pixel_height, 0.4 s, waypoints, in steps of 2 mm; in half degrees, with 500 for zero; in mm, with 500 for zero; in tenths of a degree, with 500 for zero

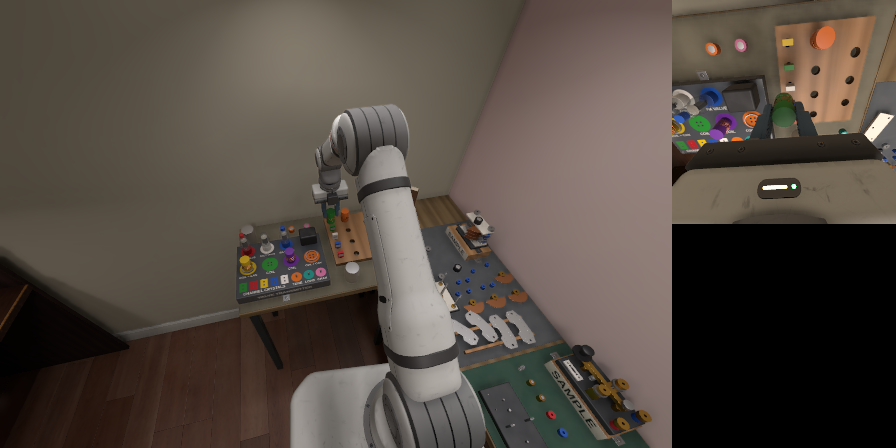R -19 658 672, 1 100 0, 97 -1 23, 31. Base. Camera 1528, 0 73 69, 100 0 0

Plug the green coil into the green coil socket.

R305221438500500500489 B500500500
